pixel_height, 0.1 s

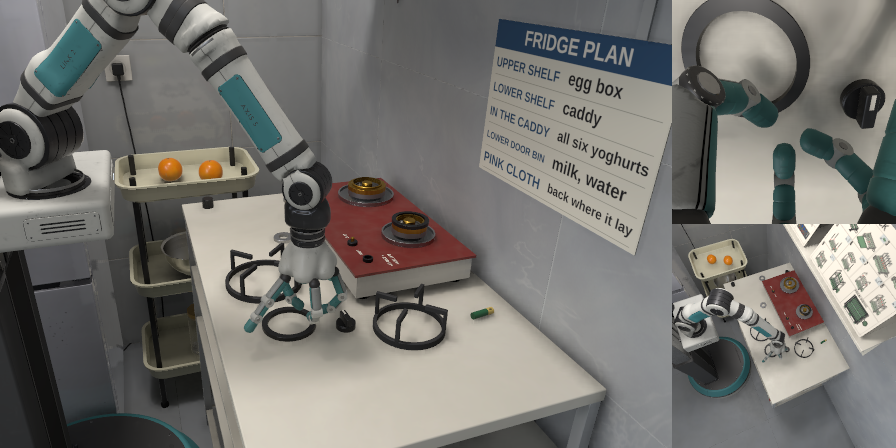R -40 581 857, 0 100 0, 79 0 -62, 26, tips 0 -21 132, 112 -37 130, 12 17 133, -12 17 133, -113 -37 129. Base. Camera 626, 1 42 91, 100 -2 0

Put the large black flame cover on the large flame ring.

R307315039500500500501t500500500i500500500m501501500r500500500l500500500
